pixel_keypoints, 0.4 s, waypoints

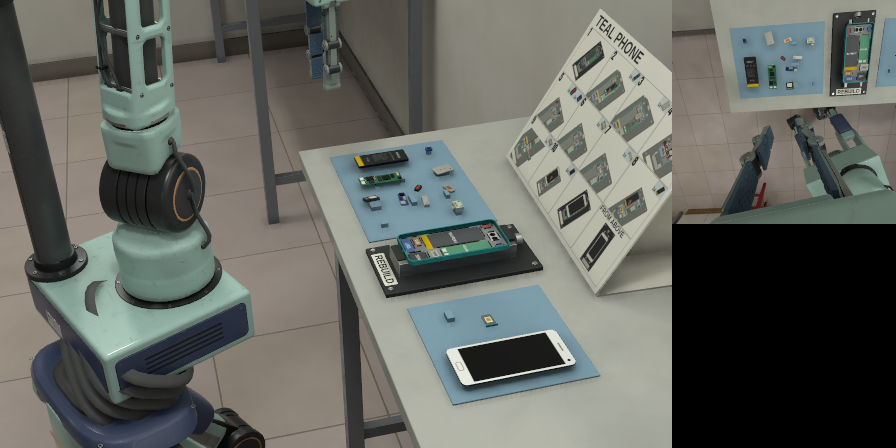R -18 -240 1519, 4 84 54, 41 48 -77, 40. Base. Camera 862, -5 -84 -54

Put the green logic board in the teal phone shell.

R561256525556347524568371524 B500500500
